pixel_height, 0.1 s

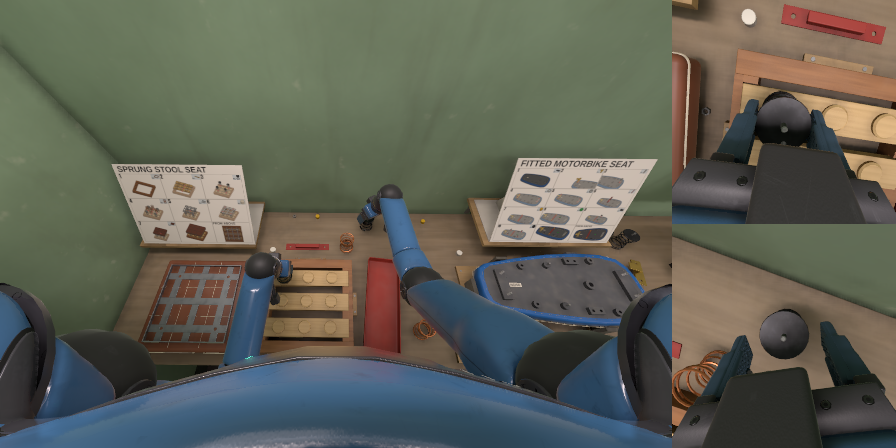R 133 824 554, -16 94 30, 87 0 49, 76. L -186 792 314, 0 94 35, 100 0 -2, 54. Base. Head 0 58. Camera 914, 0 85 53, 100 0 0

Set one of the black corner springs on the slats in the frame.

R367216075500500500500 L281269115500500500491 B500500500
